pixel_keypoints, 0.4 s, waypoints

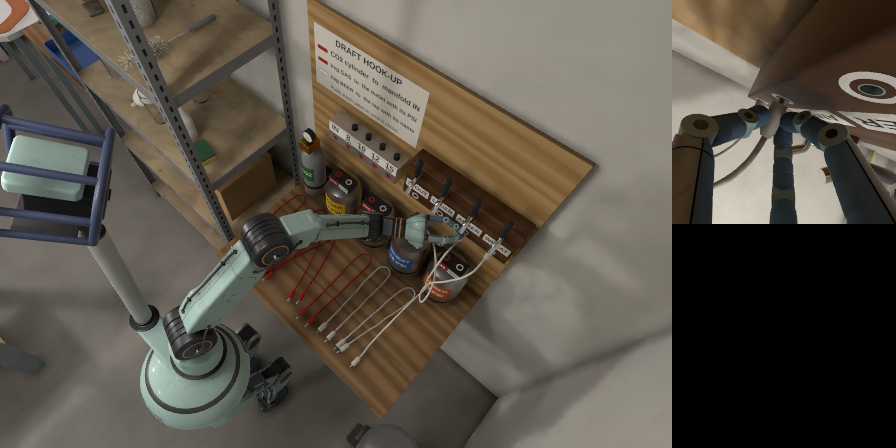R 346 29 1192, 98 11 -16, -8 -53 -84, 6, tips 0 -24 145, 5 1 147, -5 2 146. Base. Camera 1444, 0 -49 -87

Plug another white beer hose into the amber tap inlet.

R581503504622517515625502493t500529484i462480461m536480463 B500500500
